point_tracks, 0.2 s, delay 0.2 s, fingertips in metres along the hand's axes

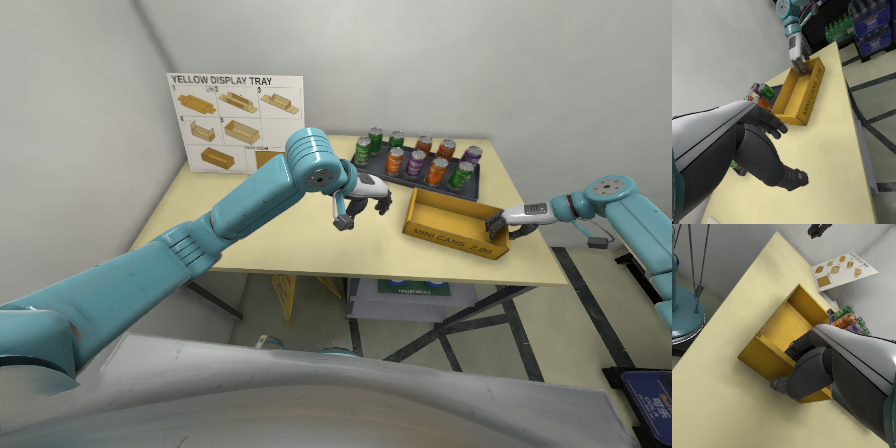R 457 34 628, 0 56 83, -92 -32 22, 11, tips 14 34 124, 21 59 125, 4 61 124. L 67 -16 503, 2 56 83, -85 44 -28, 67, tips 15 -6 125, 21 -88 125, 5 -88 125. Base. Camera 1419, 0 -56 -83
0: (528.4, 208.8, 0.529)
1: (504.1, 237.0, 0.624)
2: (492.0, 233.3, 0.631)
3 thumb: (0.014, 0.034, 0.124)
4 index: (0.021, 0.059, 0.125)
5 middle: (0.004, 0.061, 0.124)
10: (371.3, 176.7, 0.403)
11: (348.8, 224.2, 0.491)
12: (380.5, 207.5, 0.515)
13 thumb: (0.015, -0.006, 0.125)
14 index: (0.021, -0.088, 0.125)
15 middle: (0.005, -0.088, 0.125)
base: (0.000, 0.000, 0.000)

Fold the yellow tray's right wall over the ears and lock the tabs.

0: (528.3, 208.7, 0.529)
1: (506.8, 237.8, 0.623)
2: (489.2, 232.4, 0.633)
3 thumb: (0.015, 0.026, 0.125)
4 index: (0.021, 0.067, 0.125)
5 middle: (0.004, 0.067, 0.125)
10: (371.1, 176.9, 0.404)
11: (348.7, 224.3, 0.491)
12: (380.4, 207.6, 0.515)
13 thumb: (0.015, -0.006, 0.124)
